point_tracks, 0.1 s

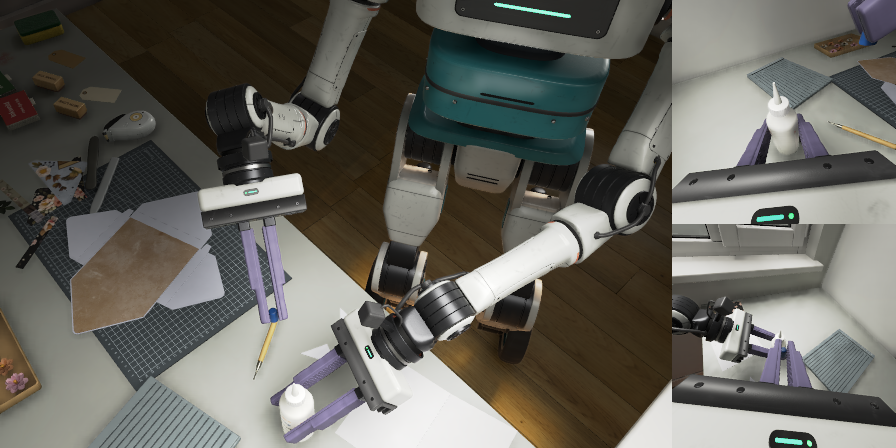R -80 111 780, 19 98 -2, -97 18 -14, 11. L -64 262 841, -78 59 21, -39 -72 57, 44. Camera 873, 0 -62 -78
0: (254.6, 217.4, 0.783)
1: (283.8, 308.2, 0.782)
2: (260.0, 313.1, 0.778)
10: (357.4, 367.8, 0.816)
11: (279.9, 394.6, 0.859)
12: (296.2, 437.0, 0.822)

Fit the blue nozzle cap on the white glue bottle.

0: (258.7, 242.5, 0.749)
1: (291.1, 336.4, 0.748)
2: (275.0, 340.9, 0.745)
10: (357.2, 367.9, 0.816)
11: (280.1, 395.8, 0.858)
12: (295.7, 436.2, 0.823)
